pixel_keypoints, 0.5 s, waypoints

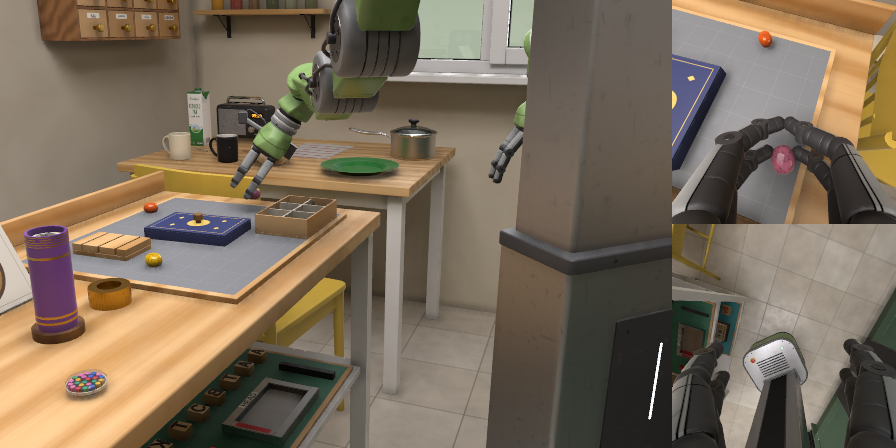R 385 -94 1271, -3 95 31, 100 3 0, 126, tips 18 -74 147, 18 74 147, -18 74 147, -18 -74 147. L -196 -80 1378, -57 78 26, 4 -28 96, 0, tips 18 6 146, 18 -6 146, -18 -19 147, -18 17 146. Base. Camera 377, 0 -96 -29

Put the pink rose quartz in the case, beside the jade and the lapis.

R703335499658425500732428500 L451358439417433425419436425t500498499i500504498m500506498r500494498 B500500500
